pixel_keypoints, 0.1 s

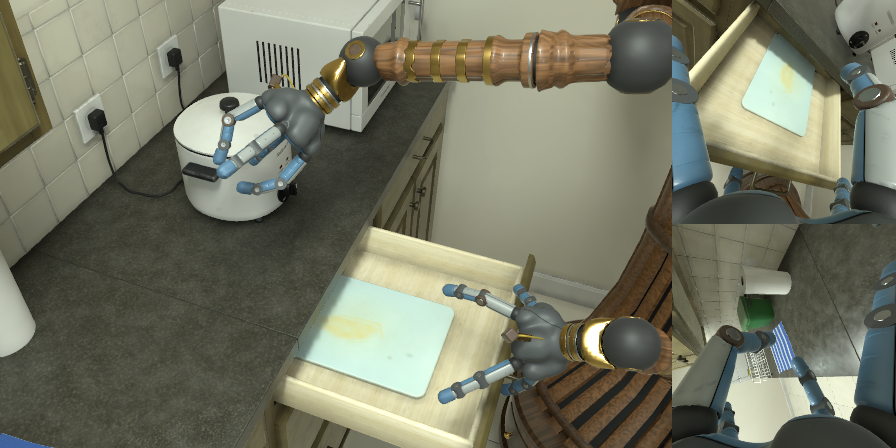R -173 -90 1132, -77 62 12, 64 77 10, 39, tips 0 -30 179, 145 0 159, 0 29 179, -146 0 158. L 255 208 1206, -66 10 75, -47 -83 -30, 195, tips 0 110 179, 146 0 157, -4 -124 172, -146 0 158. Camera 1896, -1 -75 -67

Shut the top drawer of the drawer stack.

R450351501388401502408438501t500500500i503500496m500500500r500500500 L666662518586586506629721517t500500500i500500500m505517509r499500500
